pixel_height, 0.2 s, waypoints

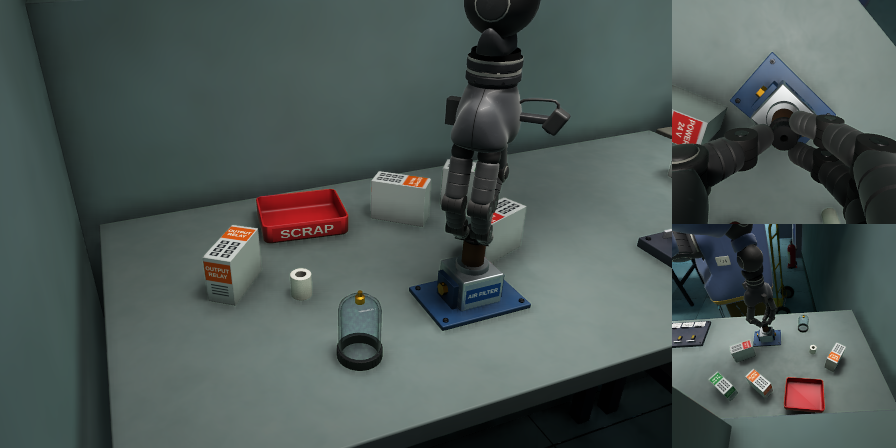R 171 363 657, 0 100 -1, -50 0 -87, 13, tips 0 -21 176, 15 14 178, -15 15 178. Camera 482, -1 48 88, 100 1 0

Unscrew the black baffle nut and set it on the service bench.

R476222118500453500487t500515494i500487495m500489496
